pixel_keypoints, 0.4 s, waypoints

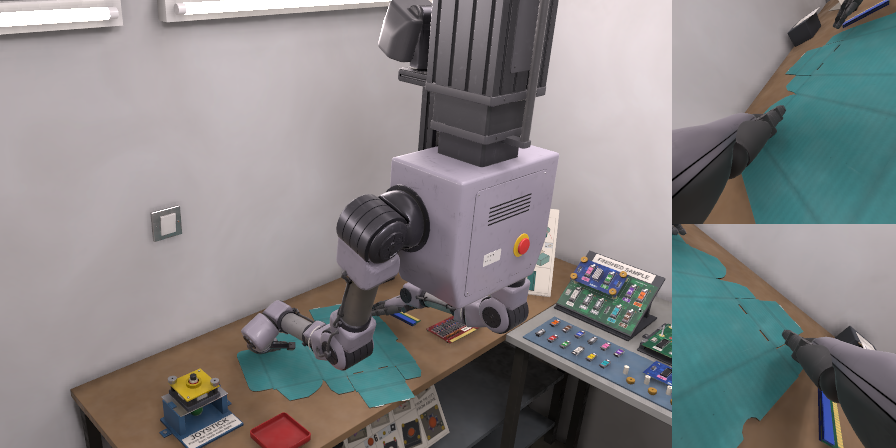R 176 324 2014, -5 90 42, -66 -35 66, 28, tips 56 104 75, 30 140 101, 5 153 102, -20 144 98, -44 119 89. L -186 402 1820, -3 90 44, 3 44 -90, 28, tips 56 -104 74, 30 -141 100, 5 -153 102, -20 -145 98, -44 -120 89. Base. Camera 1119, 2 -91 -40

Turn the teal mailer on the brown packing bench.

R559606500564662498549649501t500500500i500503496m500500500r500500500l499503496 L433661500433722502434708498t499500500i500497496r500500500l499498497 B503504495
